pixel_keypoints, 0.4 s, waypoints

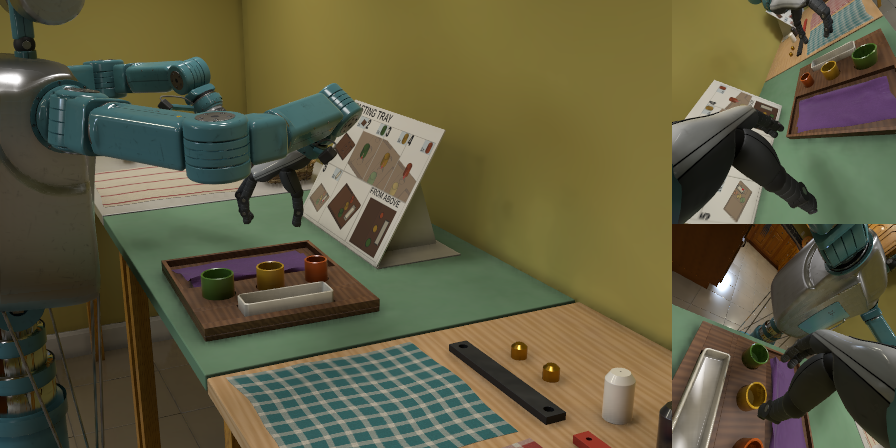R -111 -12 1527, -3 92 39, -99 -8 12, 70, tips 15 4 124, 21 89 126, 4 89 125. L -219 -107 1836, 2 95 30, -88 -13 46, 96, tips 15 12 123, 21 -106 124, 4 -106 125. Base. Camera 1400, -2 -96 -30

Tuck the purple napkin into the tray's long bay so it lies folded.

done
